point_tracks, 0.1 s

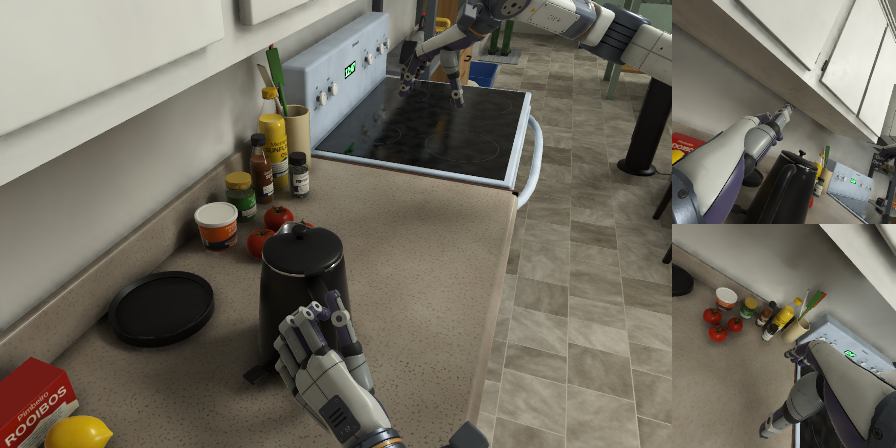R 181 -244 997, 0 84 54, -82 -31 48, 96, tips 15 -12 123, 21 106 124, 4 106 125, -13 107 122, -28 104 102. L 10 120 618, 8 -49 87, 81 54 23, 0, tips 64 -96 80, 23 -81 105, 5 -84 111, -13 -78 106, -32 -68 91. Base. Camera 1560, 0 -84 -54
0: (436.4, 29.4, 0.932)
1: (458.3, 101.0, 0.969)
2: (403.1, 89.2, 1.025)
3: (0.015, -0.012, 0.123)
4: (0.021, 0.106, 0.124)
5: (0.004, 0.106, 0.125)
6: (-0.013, 0.107, 0.122)
7: (-0.028, 0.104, 0.102)
10: (335.6, 404.6, 0.513)
11: (350.4, 328.5, 0.620)
12: (336.8, 320.1, 0.615)
13: (0.064, -0.096, 0.080)
14: (0.023, -0.081, 0.105)
15: (0.005, -0.084, 0.111)
16: (-0.013, -0.078, 0.106)
17: (-0.032, -0.068, 0.091)
base: (0.000, 0.000, 0.000)

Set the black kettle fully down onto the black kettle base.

0: (436.5, 29.4, 0.932)
1: (458.4, 101.0, 0.969)
2: (403.1, 89.2, 1.025)
10: (337.0, 427.7, 0.525)
11: (348.3, 339.0, 0.624)
12: (333.6, 333.0, 0.619)
13: (0.065, -0.096, 0.080)
14: (0.023, -0.081, 0.106)
16: (-0.013, -0.079, 0.106)
